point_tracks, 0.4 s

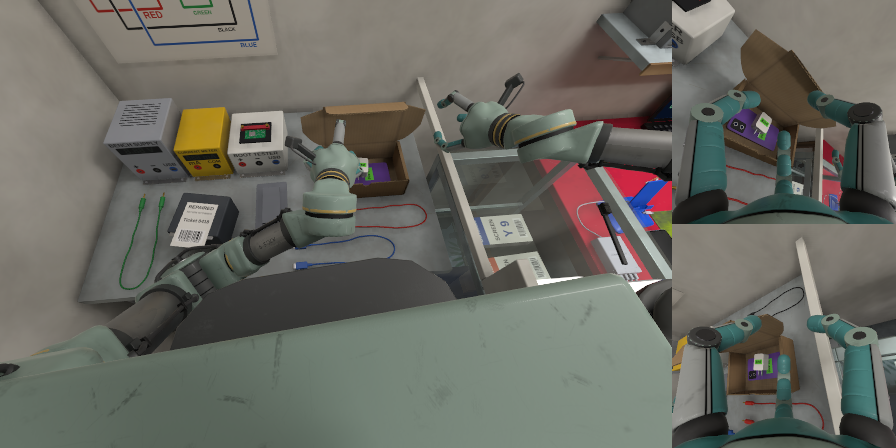R 259 -241 645, -32 -44 84, 51 67 54, 59, tips 0 -37 147, 33 19 146, -33 19 146. L 1 -169 600, 5 -65 76, 15 -75 -64, 61, tips 0 39 147, 33 -20 147, -33 -19 147. Base. Head -10 62. Camera 649, 0 -46 -89
0: (487.5, 126.3, 0.544)
1: (442.0, 103.2, 0.624)
2: (452.2, 133.0, 0.666)
3: (0.000, -0.037, 0.147)
4: (0.033, 0.019, 0.146)
5: (-0.033, 0.019, 0.146)
10: (332.5, 172.6, 0.508)
11: (338.7, 125.8, 0.573)
12: (332.9, 161.1, 0.626)
13: (0.000, 0.039, 0.147)
14: (0.033, -0.020, 0.147)
15: (-0.033, -0.019, 0.147)
base: (0.000, 0.000, 0.000)
head: (-0.168, 1.089)

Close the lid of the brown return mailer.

0: (481.2, 108.7, 0.569)
1: (439.1, 87.2, 0.647)
2: (450.3, 115.9, 0.690)
3: (0.000, -0.038, 0.147)
4: (0.032, 0.019, 0.147)
5: (-0.033, 0.019, 0.147)
10: (278.8, 148.3, 0.523)
11: (301.0, 113.9, 0.601)
12: (289.7, 147.0, 0.645)
13: (0.000, 0.038, 0.147)
15: (-0.033, -0.020, 0.147)
